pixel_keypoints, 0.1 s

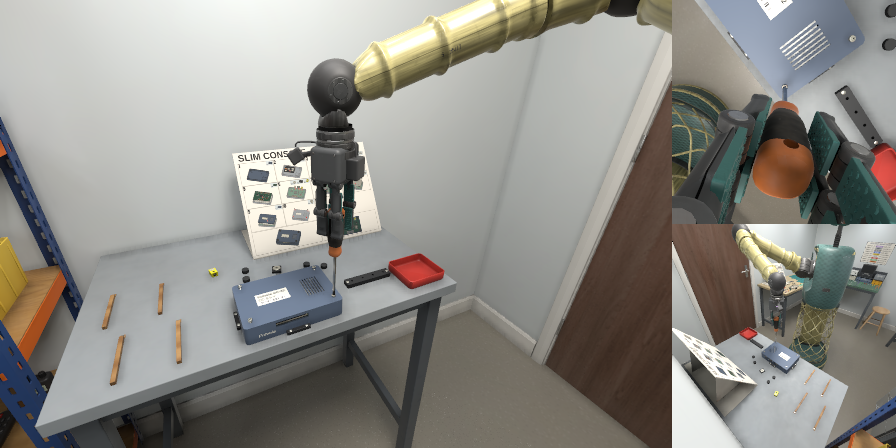R -1 -1 580, 0 90 44, 46 -39 80, 31. Base. Camera 472, 1 -90 -44

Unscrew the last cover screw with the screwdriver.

R499406506499507509499492503 B500500500
